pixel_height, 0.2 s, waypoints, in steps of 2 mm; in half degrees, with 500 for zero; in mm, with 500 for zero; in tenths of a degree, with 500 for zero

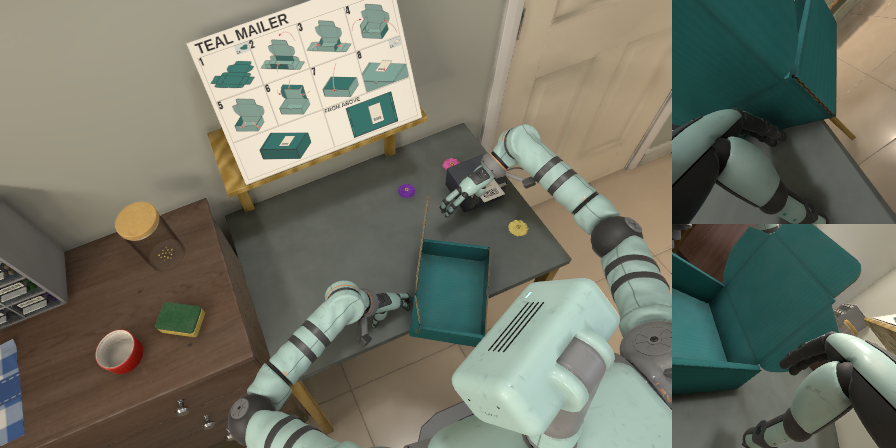R 184 993 662, -32 94 -14, -83 -35 -44, 69, tips 13 -1 105, 17 79 106, 3 82 105. L 0 1105 439, 2 100 1, -88 2 -47, 81, tips 13 7 104, 18 -84 106, 3 -89 105. Base. Camera 1876, -10 84 54, 99 12 0

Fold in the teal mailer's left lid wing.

R461214440507483496481t500511500i500491499m500488500 L385311392501501498499t500500501i500497499m500501501 B500500500
